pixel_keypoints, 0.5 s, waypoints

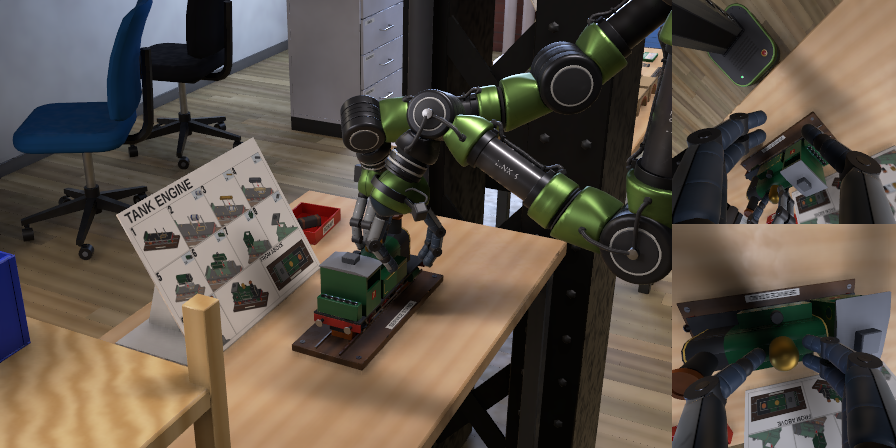R 69 27 1716, -5 95 30, -51 24 -83, 40, tips 0 -29 145, 12 28 147, -12 28 146. L 114 54 1473, 15 88 45, -96 25 -16, 38, tips 0 28 146, 12 -27 147, -12 -27 147. Base. Camera 1756, -2 -91 -42

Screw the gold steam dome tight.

R529427498524516500548526500t500500500i500500500m500500500 L562448500555556500587544500t500500500i500499500m500500500 B500500500
